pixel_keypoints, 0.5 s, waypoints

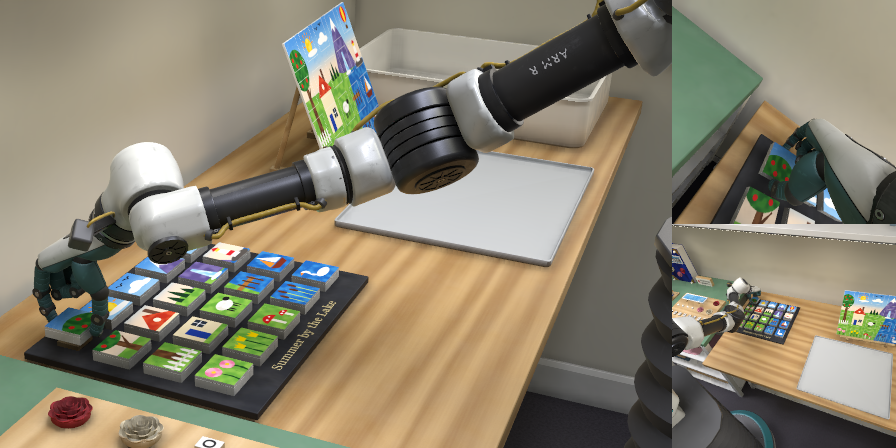R -318 117 1266, -3 91 42, -92 -18 34, 29, tips 14 16 124, 15 77 125, 6 44 64, -10 42 57, -22 41 52. Base. Camera 686, 3 -91 -42

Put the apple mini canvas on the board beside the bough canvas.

R232528504258667503221653504t500497500i500503500m500500500r500500500l501499501 B500500500
